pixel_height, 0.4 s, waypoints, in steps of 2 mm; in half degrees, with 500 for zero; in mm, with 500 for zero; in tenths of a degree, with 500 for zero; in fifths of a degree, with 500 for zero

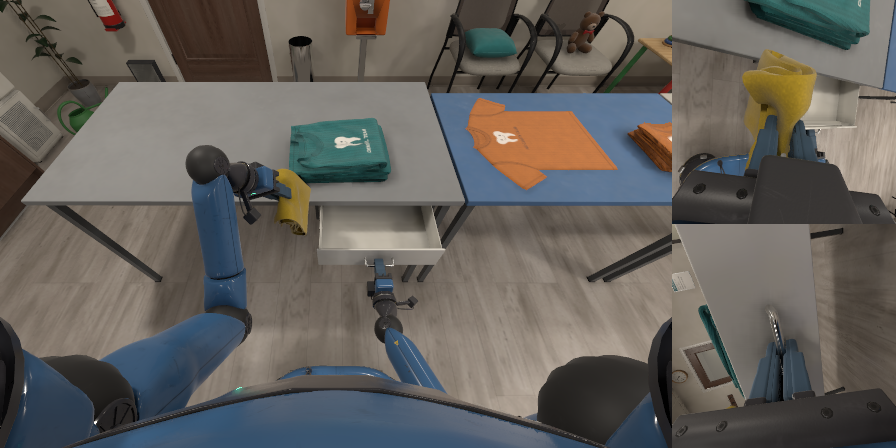R 139 810 388, 0 24 97, 0 97 -24, 8. L -138 541 458, 45 81 38, 89 -45 -9, 17. Base. Head 0 56. Camera 1505, 0 83 56, 100 0 0

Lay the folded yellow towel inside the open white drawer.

R378263348500500501495 L285193482500500500493 B500500500 E496503
